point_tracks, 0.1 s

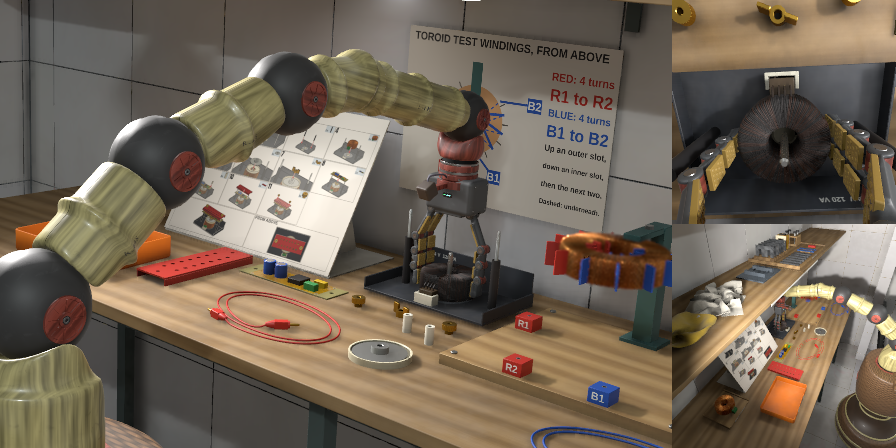R 189 94 1866, -6 97 25, -75 -21 63, 95. Base. Camera 585, 6 -97 -25
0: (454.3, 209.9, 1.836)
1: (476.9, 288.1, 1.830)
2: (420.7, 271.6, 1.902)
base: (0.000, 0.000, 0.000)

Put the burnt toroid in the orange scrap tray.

0: (455.8, 208.8, 1.838)
1: (475.6, 286.2, 1.835)
2: (424.6, 271.3, 1.900)
